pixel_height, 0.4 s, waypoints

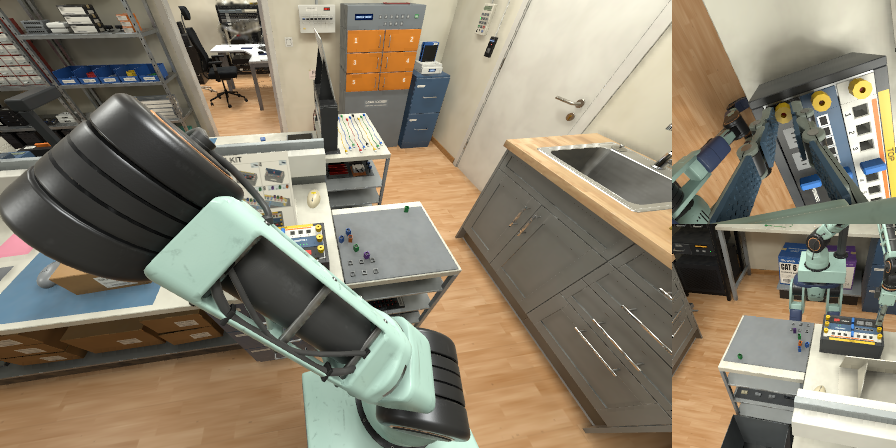R -280 538 391, 1 100 0, -7 0 100, 18. Base. Camera 675, 0 72 69, 100 0 0

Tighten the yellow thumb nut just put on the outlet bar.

R239253137500604500482 B500500500
